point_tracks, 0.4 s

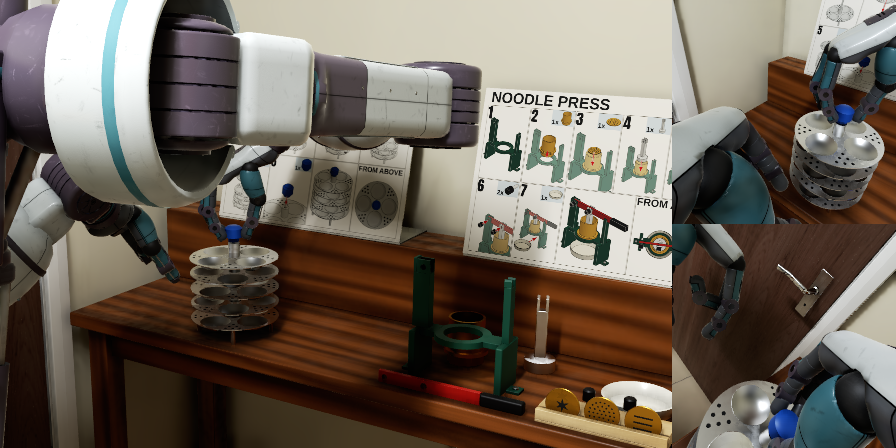R -183 10 1749, 1 97 23, -99 -2 12, 22, tips 21 36 152, 34 78 154, 9 79 154. L -277 71 1602, 53 76 38, 33 22 -92, 18, tips 21 -31 153, 23 -85 155, 9 -54 92. Base. Camera 625, 1 -97 -24
0: (230.8, 162.5, 1.722)
1: (244.4, 228.8, 1.747)
2: (221.6, 228.2, 1.752)
3: (0.021, 0.036, 0.152)
4: (0.034, 0.078, 0.154)
5: (0.009, 0.079, 0.154)
10: (121.3, 210.7, 1.557)
11: (168.3, 269.4, 1.585)
12: (164.3, 263.3, 1.620)
13: (0.021, -0.031, 0.153)
14: (0.023, -0.085, 0.155)
15: (0.009, -0.054, 0.092)
base: (0.000, 0.000, 0.000)

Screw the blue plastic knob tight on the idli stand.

0: (231.3, 163.0, 1.720)
1: (237.7, 230.2, 1.740)
2: (227.2, 227.8, 1.757)
3: (0.024, 0.054, 0.147)
4: (0.033, 0.068, 0.151)
5: (0.009, 0.071, 0.151)
10: (121.0, 210.4, 1.557)
11: (167.9, 269.1, 1.585)
12: (163.9, 263.0, 1.620)
14: (0.023, -0.086, 0.154)
15: (0.009, -0.054, 0.093)
